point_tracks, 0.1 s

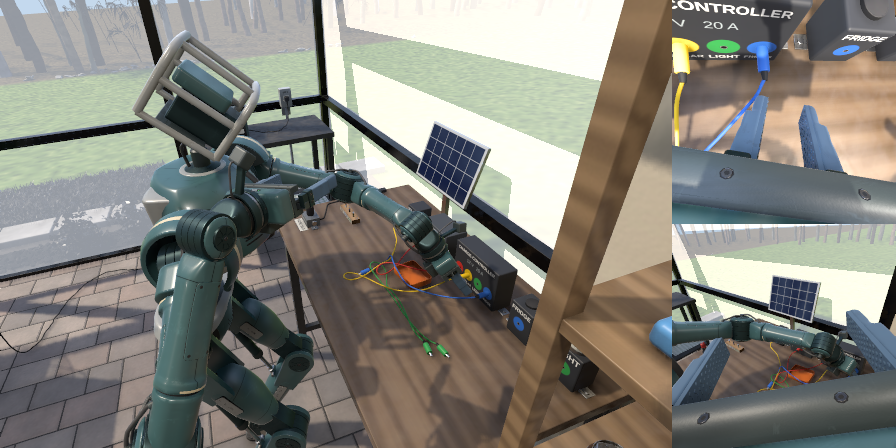R -59 -72 679, 53 -41 74, 83 8 -56, 110. L 321 156 1000, 63 71 30, 3 37 -93, 31. Base. Camera 1575, -6 -85 -52
0: (252.1, 207.8, 0.590)
1: (272.2, 180.4, 0.715)
2: (331.5, 181.7, 0.643)
10: (435.9, 252.0, 0.963)
11: (465.7, 290.3, 0.976)
12: (459.1, 280.0, 1.023)
base: (0.000, 0.000, 0.000)

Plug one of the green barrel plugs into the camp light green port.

0: (252.0, 207.8, 0.590)
1: (272.2, 180.4, 0.715)
2: (331.6, 181.7, 0.643)
10: (432.1, 251.7, 0.962)
11: (459.8, 293.1, 0.967)
12: (456.8, 282.2, 1.014)
